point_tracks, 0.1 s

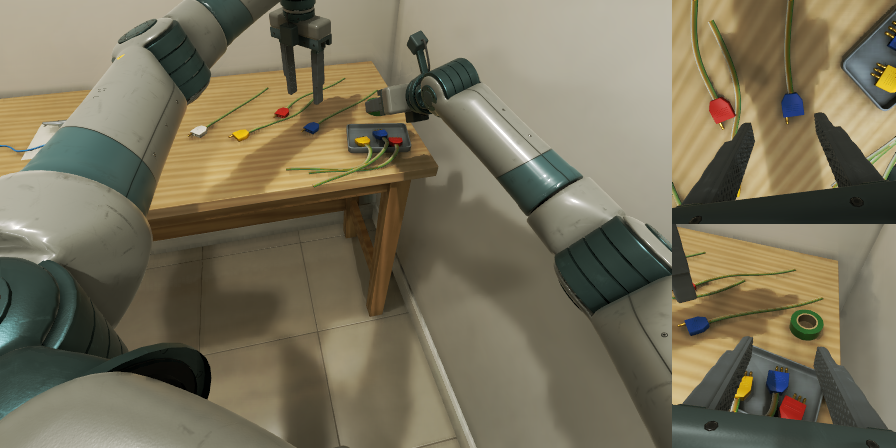R 113 -270 790, -25 -23 94, 95 -23 19, 69. L -73 -310 832, 0 66 76, 81 44 -39, 68. Camera 523, 0 -65 -76
0: (409.1, 97.0, 0.677)
1: (366.8, 106.1, 0.781)
2: (403.4, 99.5, 0.798)
10: (299.9, 38.4, 0.741)
11: (318.7, 97.4, 0.815)
12: (289.8, 86.4, 0.849)

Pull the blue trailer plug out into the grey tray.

0: (410.5, 89.2, 0.665)
1: (364.5, 100.0, 0.768)
2: (407.0, 92.6, 0.788)
10: (297.2, 29.9, 0.732)
11: (318.7, 91.2, 0.803)
12: (285.0, 78.6, 0.842)
